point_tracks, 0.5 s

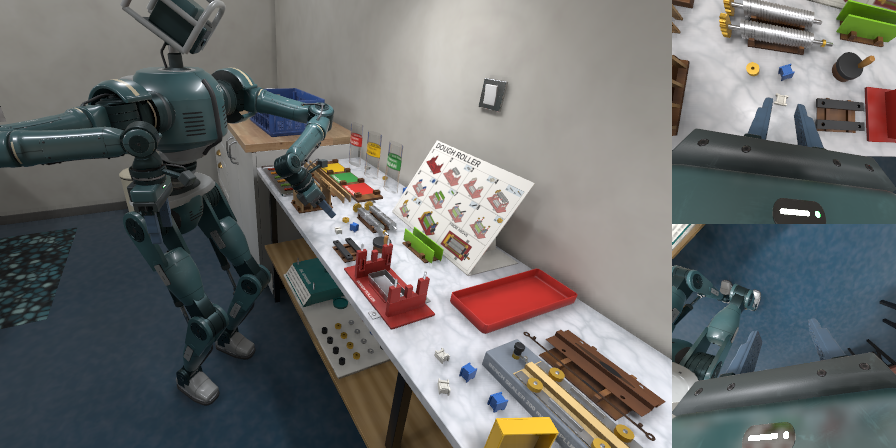R -396 13 819, -3 87 48, 12 49 -87, 66. L -20 -41 1152, 58 62 53, 30 45 -84, 32. Base. Camera 597, 4 -88 -48
0: (149.6, 179.6, 0.760)
1: (166.5, 219.7, 0.856)
2: (155.0, 238.6, 0.781)
10: (305.4, 184.9, 1.088)
11: (330.9, 213.6, 1.130)
12: (326.4, 206.8, 1.174)
base: (0.000, 0.000, 0.000)

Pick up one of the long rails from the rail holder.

0: (149.7, 179.5, 0.761)
1: (166.5, 219.6, 0.856)
2: (155.1, 238.6, 0.782)
10: (312.3, 154.3, 1.120)
11: (332.3, 182.6, 1.187)
12: (325.0, 179.4, 1.215)
